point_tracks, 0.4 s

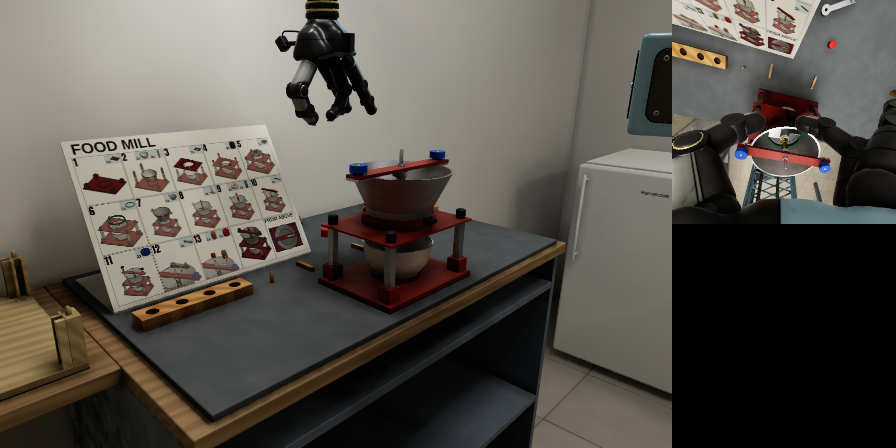R -24 -196 949, 0 95 31, 57 -26 78, 37, tips 0 -36 159, 30 125 157, 0 24 160, -30 125 157. Base. Camera 393, 0 -96 -29
0: (321.7, 51.6, 0.912)
1: (313.4, 120.3, 0.927)
2: (331.1, 117.4, 0.971)
3: (0.000, -0.036, 0.159)
4: (0.030, 0.125, 0.157)
5: (0.000, 0.024, 0.160)
6: (-0.030, 0.125, 0.157)
base: (0.000, 0.000, 0.000)

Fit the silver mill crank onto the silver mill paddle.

0: (315.3, 49.0, 0.944)
1: (307.5, 115.1, 0.966)
2: (325.4, 113.2, 0.997)
3: (0.000, -0.026, 0.158)
